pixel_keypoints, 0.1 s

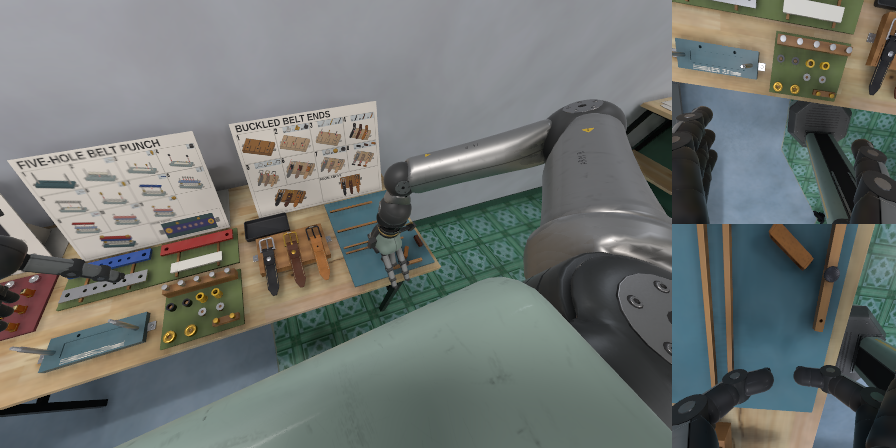R 142 103 721, 1 60 80, 48 70 -53, 16, tips 0 -18 129, 23 102 129, 0 16 131, -23 103 129. L -443 109 356, 0 59 81, 93 -30 22, 126, tips 0 76 145, 23 -74 147, 0 -74 147, -23 -74 147. Base. Head -22 54. Camera 700, 0 -59 -81

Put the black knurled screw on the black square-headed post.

R566518498554541502562557495t500500500i500499500m500500500r500500500 L130548501275576501165627500 B500500500 E501500
